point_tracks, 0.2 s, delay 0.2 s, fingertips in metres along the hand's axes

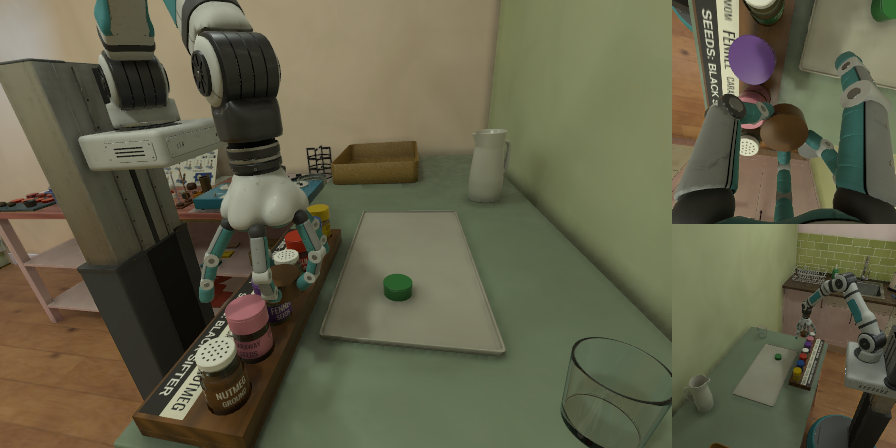R -77 72 417, 10 91 40, 56 28 -78, 51, tips 0 -33 146, 89 -29 145, 20 28 146, -20 27 146, -90 -29 145. Base. Camera 390, -9 -91 -40
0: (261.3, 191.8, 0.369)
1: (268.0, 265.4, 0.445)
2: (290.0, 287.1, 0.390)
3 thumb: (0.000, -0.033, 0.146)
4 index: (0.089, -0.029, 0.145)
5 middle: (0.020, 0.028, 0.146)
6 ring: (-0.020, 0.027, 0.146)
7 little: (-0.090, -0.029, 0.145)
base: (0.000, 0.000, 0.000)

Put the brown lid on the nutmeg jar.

0: (190.4, 216.3, 0.313)
1: (214.3, 298.2, 0.384)
2: (223.6, 323.6, 0.338)
3 thumb: (0.000, -0.019, 0.140)
5 middle: (0.012, 0.017, 0.142)
6 ring: (-0.012, 0.015, 0.141)
7 little: (-0.089, -0.029, 0.145)
